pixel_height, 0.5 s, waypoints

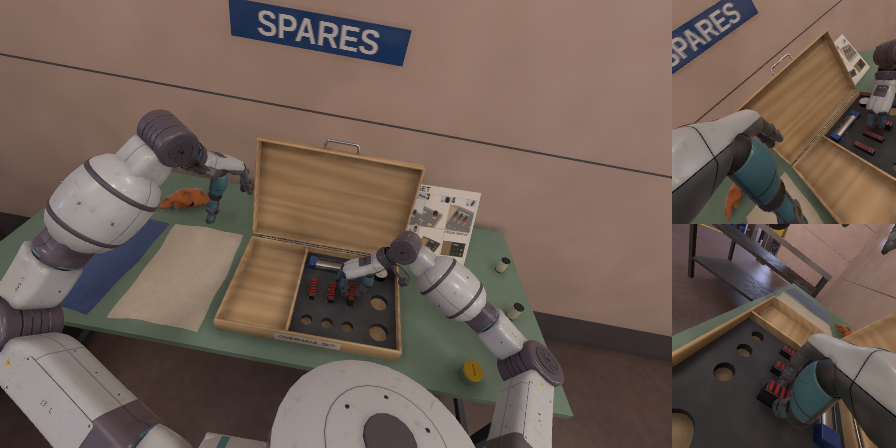R 165 858 625, -3 100 1, -100 -4 9, 14, tips 22 38 153, 29 72 155, 6 73 154. L -203 547 646, 0 100 1, -44 1 -90, 119, tips 21 14 152, 30 -130 154, 6 -130 154. Base. Camera 928, 9 67 74, 99 -13 0

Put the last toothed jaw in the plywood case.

R350291063500500500486t503521493i500484494m501495498 L229201382t500500500 B500500500
